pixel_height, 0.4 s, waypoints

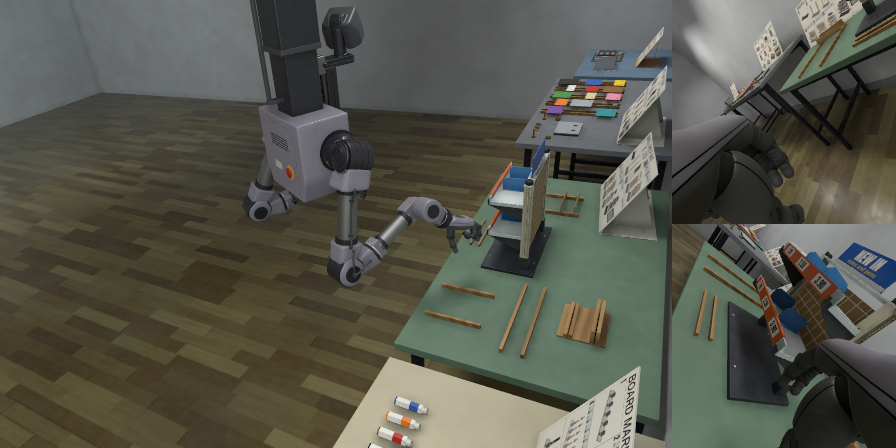R 337 955 1496, 25 97 -4, 87 -21 45, 70, tips 15 4 124, 24 89 126, 5 89 125, -11 40 66, -27 37 59. L -10 1011 2018, 16 96 22, -89 24 -39, 27, tips 15 -26 124, 22 -68 125, 5 -67 125, -11 -40 66, -27 -38 59. Base. Camera 1095, -5 49 87, 99 10 0

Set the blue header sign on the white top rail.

R453257087504482498501t500500500i500500500m500500500r500501499l499500500 L357197084500500500501t500500500i500500500m500500500r500500500l500500500 B500500500
